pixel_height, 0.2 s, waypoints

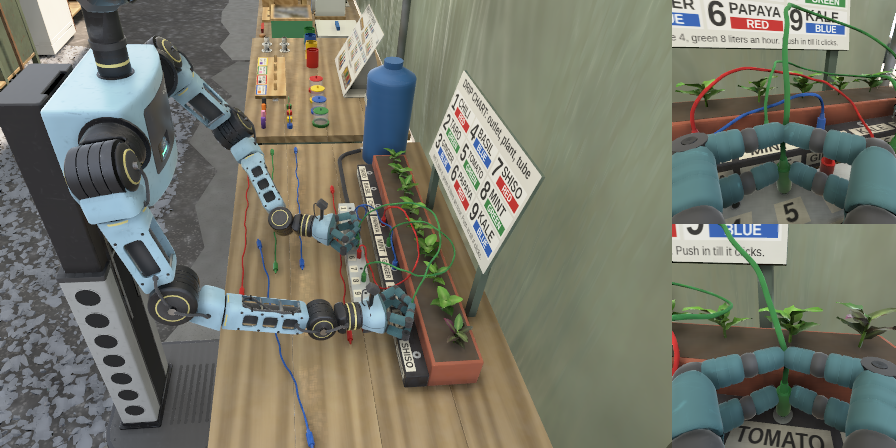R 210 843 735, 98 4 19, 19 -4 -98, 0, tips 19 -6 108, 19 6 107, -19 11 108, -19 -11 108. L 100 841 985, 98 0 -20, -20 1 -98, 0, tips 19 6 108, 19 -6 108, -19 -11 108, -19 11 108. Base. Camera 926, 2 63 77, 100 -3 0

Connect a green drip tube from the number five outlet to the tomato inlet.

R416311075500500500500t500509492i500486487m500485487r500515487 L363236077t500489491i500515486m500515487r500485487 B500500500
